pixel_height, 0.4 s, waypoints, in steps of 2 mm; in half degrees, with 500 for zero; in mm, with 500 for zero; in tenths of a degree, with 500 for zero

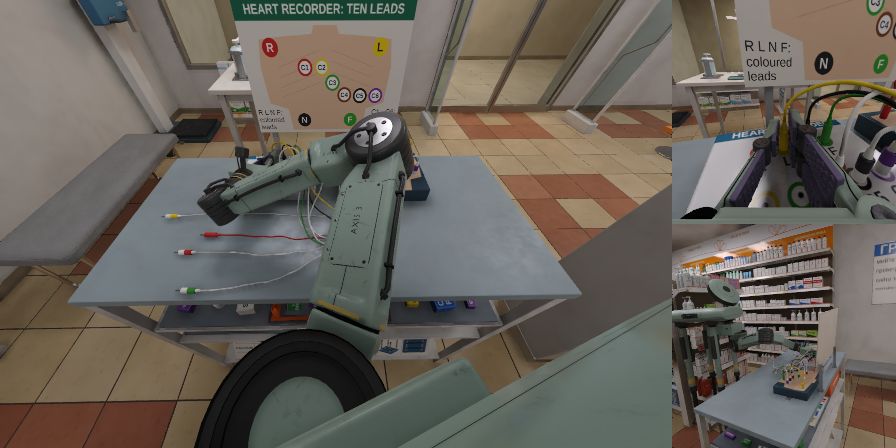R -193 385 587, 25 13 96, 97 -2 -25, 11. Base. Camera 1344, 0 76 65, 100 0 0

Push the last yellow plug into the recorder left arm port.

R271156480497500501515 B500500500
